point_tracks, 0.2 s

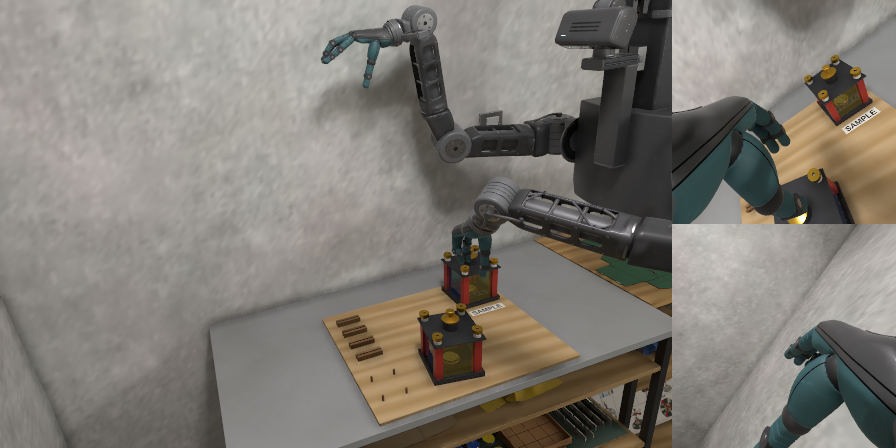R 28 -379 1179, -49 84 22, -84 -39 -38, 96, tips 15 -12 123, 21 106 124, 4 106 125, -13 107 122. L 318 93 1101, 10 91 39, 29 35 -89, 59, tips 15 -9 125, 24 -84 125, 6 -84 125, -10 -40 66. Base. Camera 830, -10 -91 -39
0: (370.7, 25.3, 1.153)
1: (365.1, 82.1, 1.201)
2: (326.3, 58.1, 1.157)
3: (0.015, -0.012, 0.123)
4: (0.021, 0.106, 0.124)
5: (0.004, 0.106, 0.125)
6: (-0.013, 0.107, 0.122)
10: (473.3, 215.6, 1.054)
11: (482.1, 270.9, 1.065)
12: (463.2, 256.2, 1.136)
13: (0.015, -0.009, 0.125)
14: (0.024, -0.084, 0.125)
15: (0.006, -0.084, 0.125)
16: (-0.010, -0.040, 0.066)
base: (0.000, 0.000, 0.000)

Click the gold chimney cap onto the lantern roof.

done
